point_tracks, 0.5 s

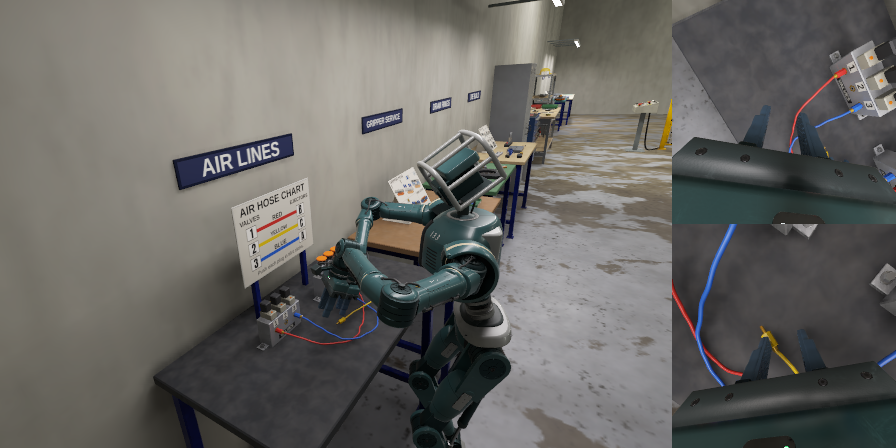R 18 328 1417, -30 92 25, -28 -33 90, 38. L -37 267 1149, -35 91 23, -29 -34 89, 38. Base. Camera 1726, -5 -93 -36
0: (349.4, 280.4, 1.388)
1: (341.9, 312.0, 1.391)
2: (337.6, 303.9, 1.443)
10: (336.6, 274.6, 1.121)
11: (320.9, 303.3, 1.174)
12: (325.7, 313.3, 1.123)
base: (0.000, 0.000, 0.000)

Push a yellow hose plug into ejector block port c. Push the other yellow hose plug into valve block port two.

0: (358.6, 253.1, 1.403)
1: (349.1, 283.2, 1.417)
2: (347.9, 275.8, 1.470)
10: (340.7, 271.2, 1.173)
11: (325.2, 298.8, 1.226)
12: (330.1, 308.2, 1.174)
